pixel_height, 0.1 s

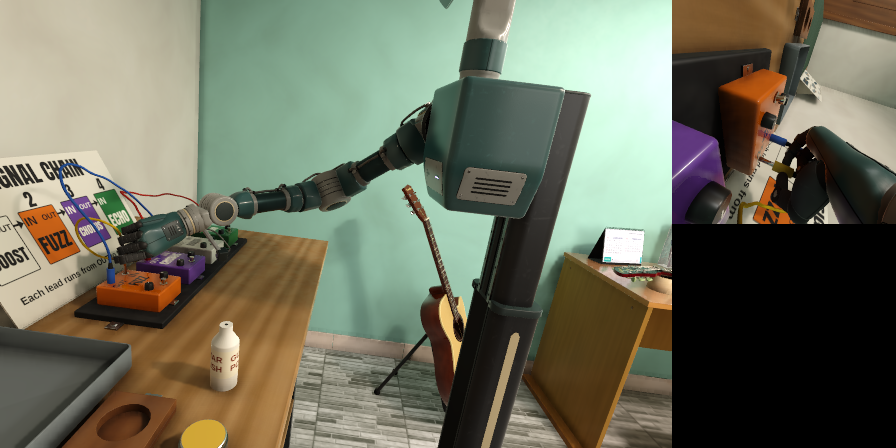R -415 306 704, -91 41 -4, 4 0 -100, 2, tips 18 34 106, 19 58 108, 6 45 63, -10 43 56, -22 42 51. Base. Camera 399, 3 26 97, 99 -12 0

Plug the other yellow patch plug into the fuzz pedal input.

R119259084500500500498t501506498i501495498m500500500r500500501l501499500 B500500500
